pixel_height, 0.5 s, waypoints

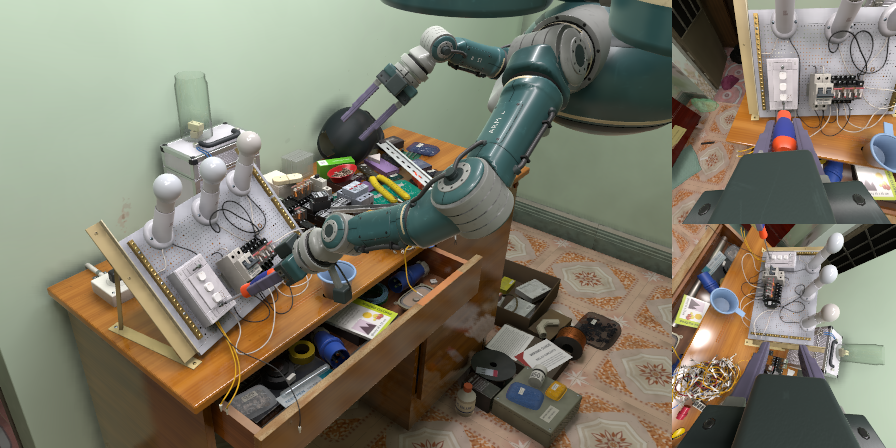R 41 477 1197, -71 69 -15, -69 -63 35, 42. L -130 636 868, -64 67 38, 47 -6 88, 25. Camera 909, 0 51 86, 100 0 0

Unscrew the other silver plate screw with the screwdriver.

R355125431 L258282272467534519475
